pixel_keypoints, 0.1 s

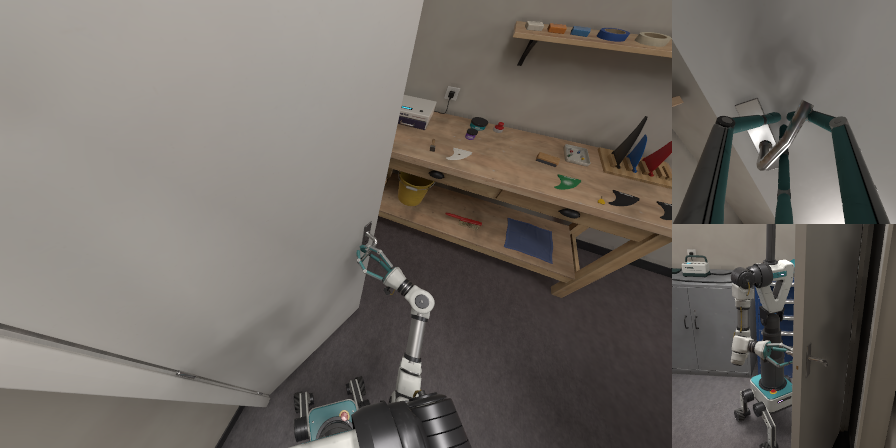R 103 105 985, -69 -58 44, -48 -9 -87, 12, tips 0 -12 200, 11 5 199, -11 6 199. Base. Head -12 52. Camera 1819, 0 -61 -79

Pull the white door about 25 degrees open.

R552577485532544493528544483t500500500i500489498m500500500 B500500500 E499500
